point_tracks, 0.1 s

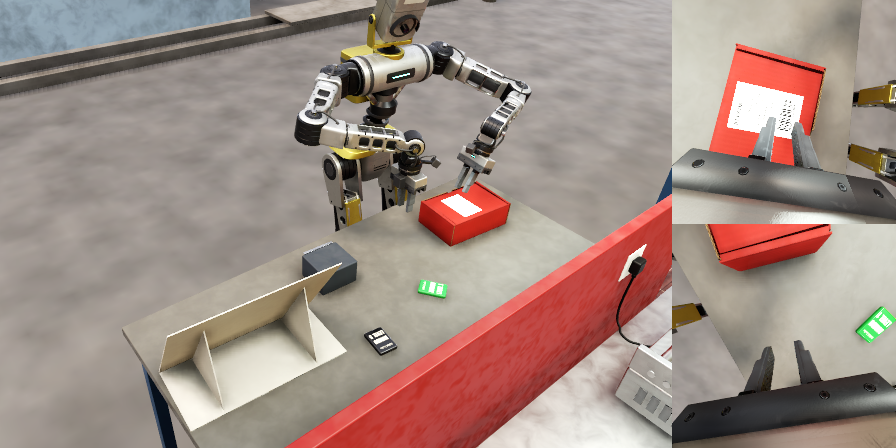R 209 -58 1731, -3 81 59, 55 50 -66, 29. L 412 -122 1863, -38 86 34, -55 -50 66, 23. Base. Camera 1117, 3 -81 -59
0: (408.3, 169.6, 1.660)
1: (399.1, 199.9, 1.747)
2: (409.4, 207.7, 1.715)
10: (478.5, 152.5, 1.823)
11: (456.7, 182.7, 1.877)
12: (466.0, 188.8, 1.849)
base: (0.000, 0.000, 0.000)

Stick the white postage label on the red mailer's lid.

0: (408.4, 169.5, 1.660)
1: (399.1, 199.8, 1.747)
2: (409.4, 207.6, 1.715)
10: (490.4, 143.0, 1.837)
11: (467.8, 172.8, 1.894)
12: (478.5, 179.5, 1.861)
